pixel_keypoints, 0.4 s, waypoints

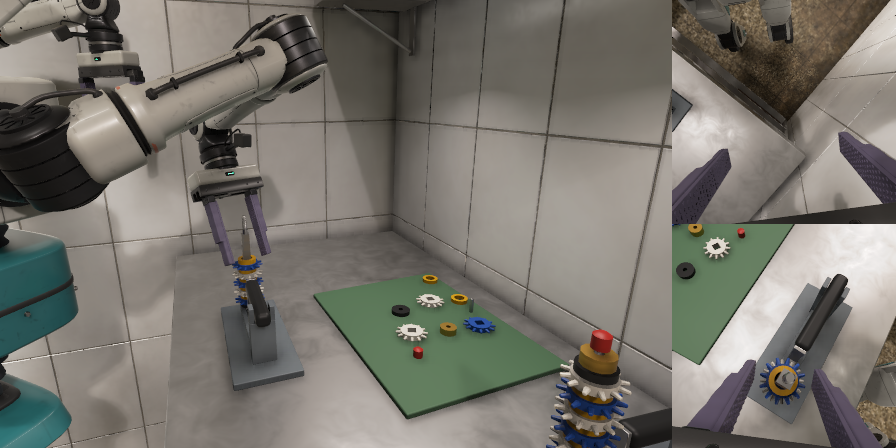R -168 56 799, 29 96 -4, -75 20 -64, 67. L -472 -196 920, 1 96 29, -92 -10 38, 128. Base. Camera 1272, -1 -96 -29

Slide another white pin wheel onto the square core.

R392402476 B500500500
